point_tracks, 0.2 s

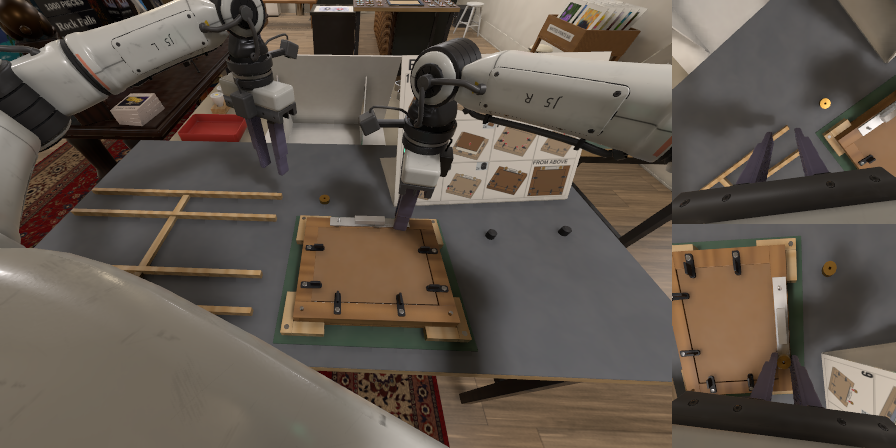R 129 -12 489, 0 64 77, 24 -75 62, 24. L -135 -130 536, 0 65 76, 85 40 -34, 40. Base. Camera 420, 0 -64 -77
0: (415.0, 167.8, 0.397)
1: (399.4, 225.2, 0.475)
2: (401.0, 209.1, 0.503)
10: (260.0, 107.9, 0.445)
11: (283.5, 167.6, 0.526)
12: (262.5, 158.9, 0.547)
base: (0.000, 0.000, 0.000)

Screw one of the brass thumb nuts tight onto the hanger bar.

0: (415.8, 167.9, 0.397)
1: (395.3, 222.1, 0.480)
2: (405.2, 212.1, 0.497)
10: (260.0, 107.9, 0.445)
11: (283.5, 167.7, 0.526)
12: (262.5, 158.9, 0.547)
